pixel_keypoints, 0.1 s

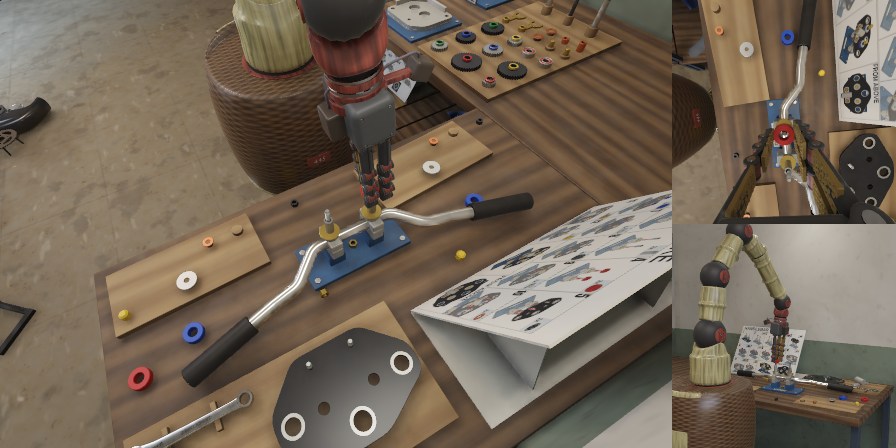R 54 -63 542, 18 52 83, 41 73 -54, 31. Camera 1422, -7 -57 -82

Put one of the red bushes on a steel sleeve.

R521358509530435493536448524
